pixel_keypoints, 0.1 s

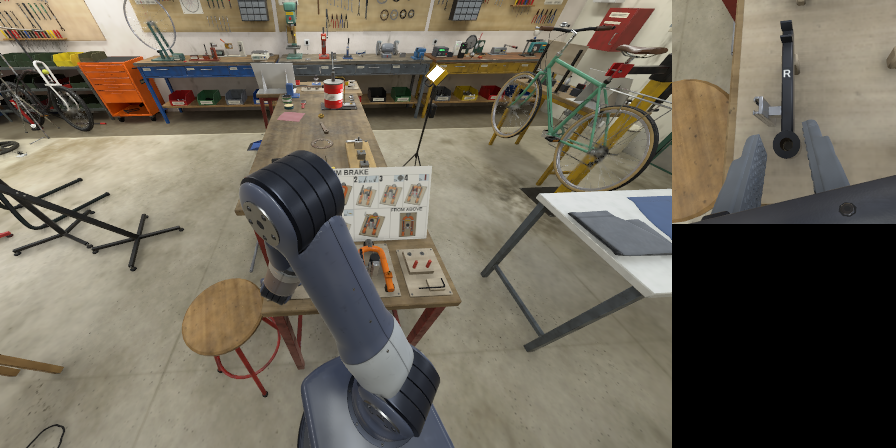R -177 185 754, -18 16 97, 95 -22 21, 31. Camera 726, 0 -71 -71

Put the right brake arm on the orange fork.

R446589512440586510454579510
